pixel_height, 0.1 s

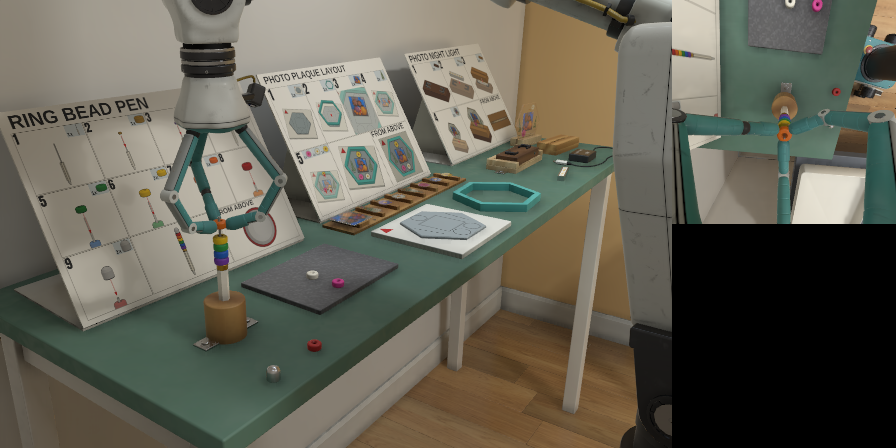R -141 288 734, 0 100 0, 49 0 -87, 14, tips 0 -13 166, 12 6 167, -12 6 167. Camera 410, 0 34 94, 100 0 0

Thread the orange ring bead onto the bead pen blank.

R220251112500500500498
